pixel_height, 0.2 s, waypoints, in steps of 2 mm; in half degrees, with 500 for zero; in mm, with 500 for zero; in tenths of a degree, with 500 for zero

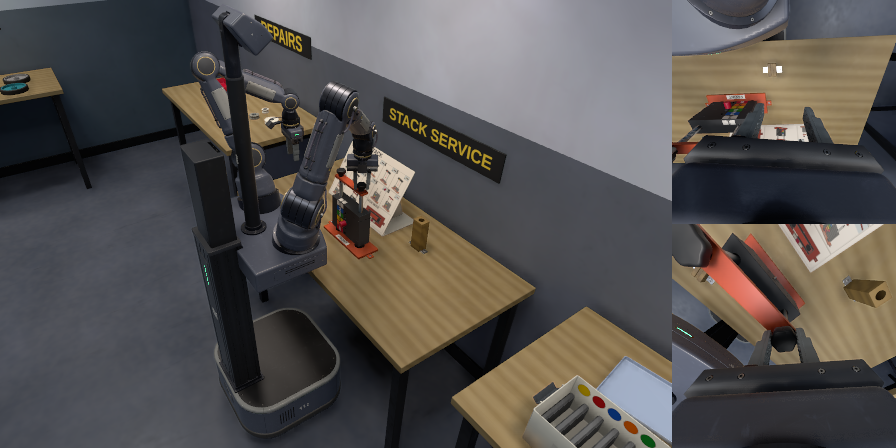R 94 884 1488, 0 100 0, 100 0 -5, 34. L -171 837 1653, 0 100 0, -44 0 90, 56. Base. Camera 1897, 0 58 81, 100 0 0

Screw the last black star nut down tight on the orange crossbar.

R361185506500513500510 L292153530500499500500 B501500500
